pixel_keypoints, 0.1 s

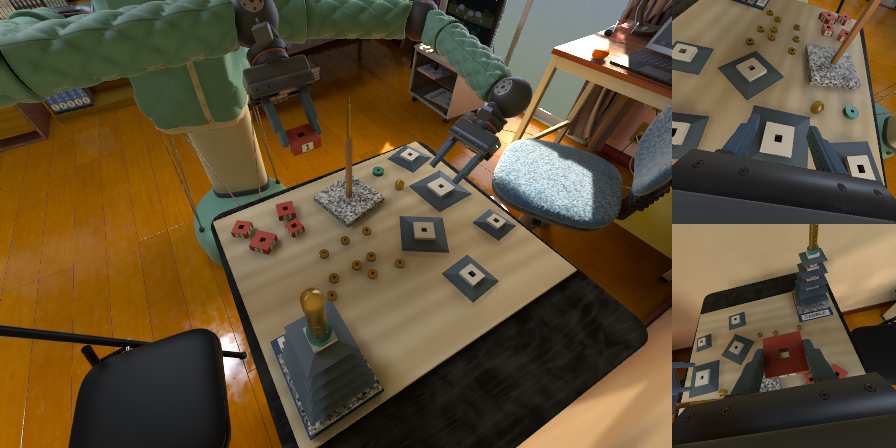R -63 -158 527, 38 92 9, -88 39 -28, 51. L 274 -133 748, -60 75 28, -54 -64 55, 66. Camera 1319, -4 -64 -77

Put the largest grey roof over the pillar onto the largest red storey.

R444223486492313495460331490 L643359500
